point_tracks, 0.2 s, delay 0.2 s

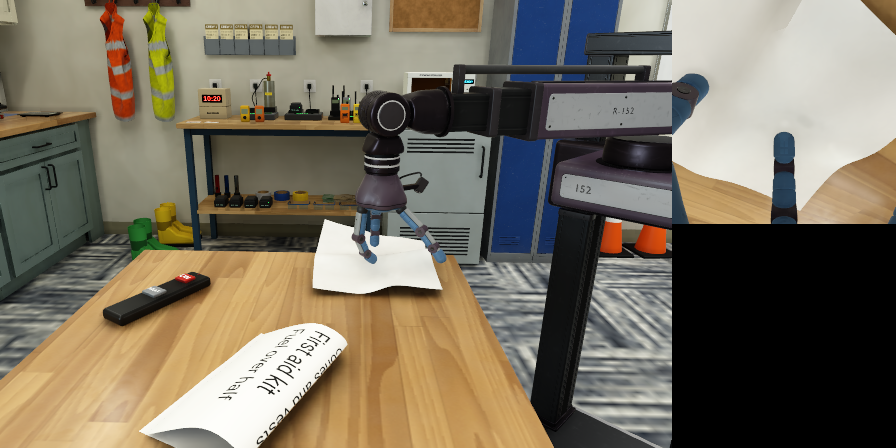R 76 53 881, 0 95 32, 3 32 -95, 115, tips 0 -71 147, 97 56 127, -11 7 147. Camera 1260, 1 -95 -31
0: (380.1, 187.6, 0.843)
1: (373.9, 239.6, 0.945)
2: (382.3, 268.4, 0.818)
3: (0.000, -0.071, 0.147)
4: (0.097, 0.056, 0.127)
5: (-0.011, 0.007, 0.147)

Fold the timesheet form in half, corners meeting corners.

0: (380.1, 187.7, 0.843)
1: (374.3, 241.1, 0.937)
2: (381.7, 266.5, 0.825)
3: (0.000, -0.058, 0.147)
4: (0.078, 0.045, 0.143)
5: (-0.018, 0.011, 0.147)
